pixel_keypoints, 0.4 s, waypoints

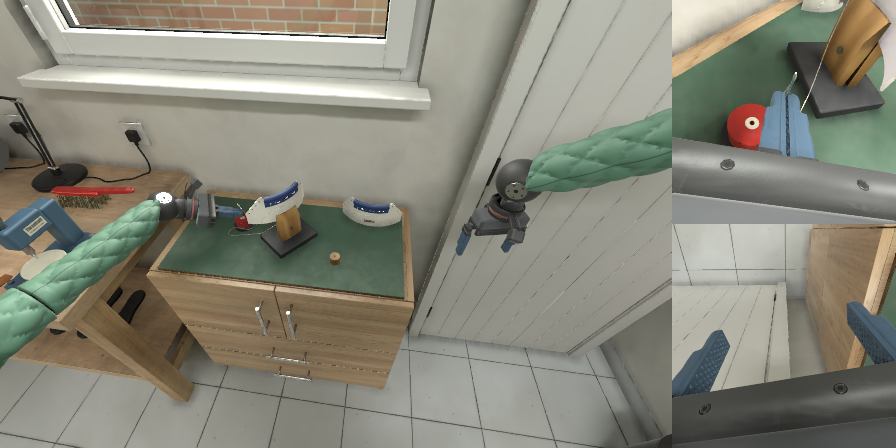R 372 61 733, 0 71 70, -100 6 -6, 110. L -315 -35 936, 86 7 51, 34 66 -67, 0. Base. Camera 725, 0 -71 -70

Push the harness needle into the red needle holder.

R664482500 L361476505402482508402479501
